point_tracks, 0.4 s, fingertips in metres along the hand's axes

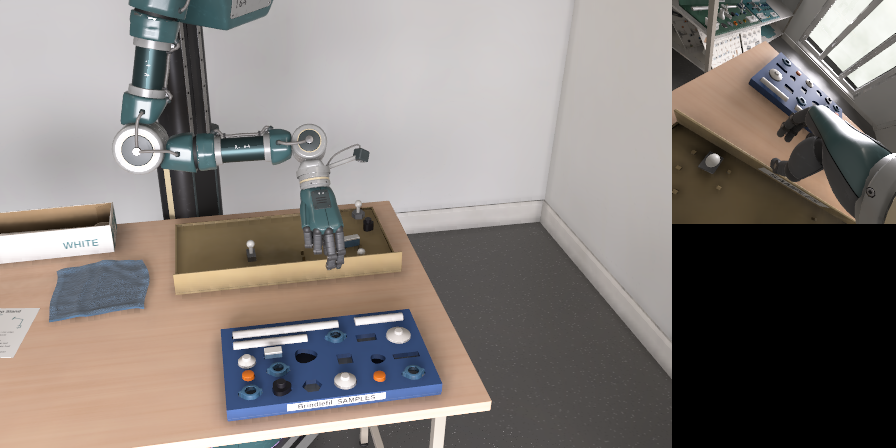R -11 63 1482, 1 87 49, 23 48 -85, 35, tips 15 22 125, 24 72 126, 6 71 125, -10 40 66, -22 39 59. Base. Camera 1600, 0 -87 -49
0: (328.4, 201.0, 1.423)
1: (326.4, 248.2, 1.505)
2: (332.8, 262.4, 1.459)
3 thumb: (0.015, 0.022, 0.125)
4 index: (0.024, 0.072, 0.126)
5 middle: (0.006, 0.071, 0.125)
6 ring: (-0.010, 0.040, 0.066)
7 little: (-0.022, 0.039, 0.059)
base: (0.000, 0.000, 0.000)

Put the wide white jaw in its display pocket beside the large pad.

0: (340.6, 178.3, 1.511)
1: (337.0, 223.8, 1.593)
2: (345.4, 236.4, 1.548)
7 little: (-0.021, 0.039, 0.058)
